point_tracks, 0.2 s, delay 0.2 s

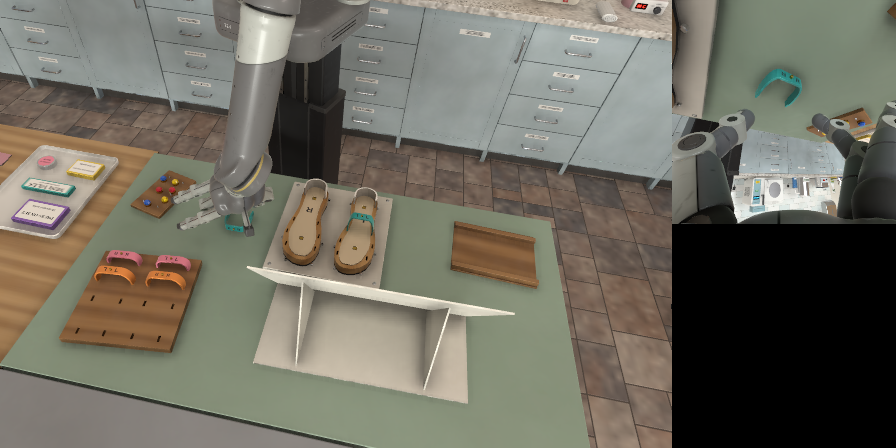R -238 -45 1051, -27 20 94, -94 17 -30, 74, tips 0 -50 176, 30 122 160, 0 47 178, -30 125 157. Base. Camera 847, 6 -66 -75
0: (236.7, 190.2, 0.938)
1: (253.5, 200.9, 1.065)
2: (213.3, 207.3, 1.037)
3: (0.000, -0.050, 0.176)
4: (0.030, 0.122, 0.160)
5: (0.000, 0.047, 0.178)
6: (-0.030, 0.125, 0.157)
base: (0.000, 0.000, 0.000)

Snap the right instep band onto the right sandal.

0: (220.8, 193.4, 0.939)
1: (252.2, 206.0, 1.058)
2: (213.0, 200.3, 1.058)
4: (0.030, 0.126, 0.155)
base: (0.000, 0.000, 0.001)
